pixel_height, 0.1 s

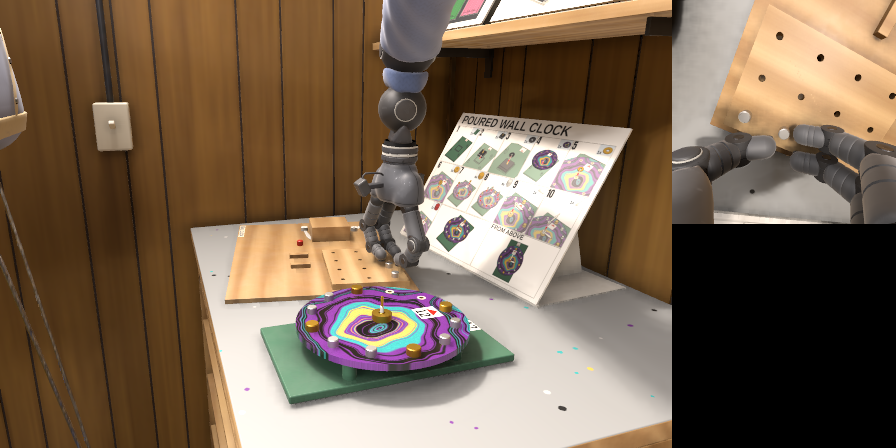R 101 309 870, -2 100 3, -48 -3 88, 15, tips 0 -20 159, 15 18 160, -15 17 160. Camera 337, 0 27 96, 100 0 0

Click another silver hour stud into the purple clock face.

R393263024501500499501t500500500i500500500m500500500
